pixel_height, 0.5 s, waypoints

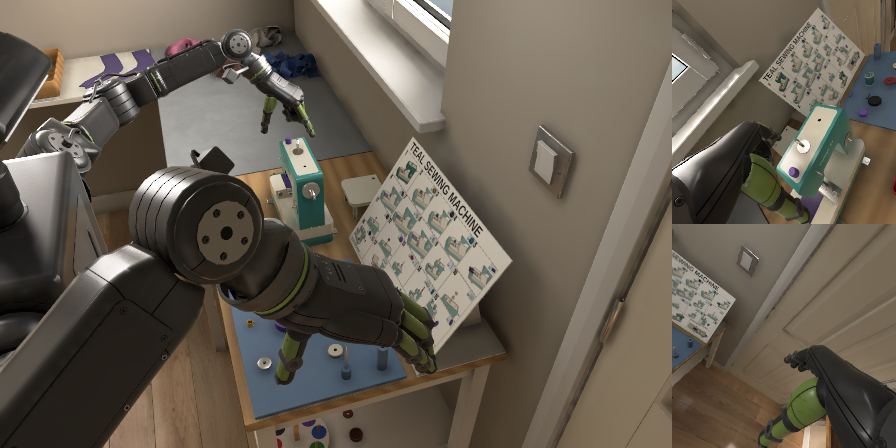R 6 419 314, 0 100 0, 96 0 29, 96, tips 15 -12 123, 21 106 124, 4 106 125, -13 107 122, -28 104 102. L -121 689 1163, 3 100 -3, -98 3 22, 71, tips 15 12 123, 15 -105 124, 6 -44 74, -10 -40 66, -21 -39 59. Base. Camera 930, -1 64 77, 100 1 0

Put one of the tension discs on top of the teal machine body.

R348355511500500500500 L282125274500500500474t500480494i500519495m500500500r500500500l500500500 B500500500
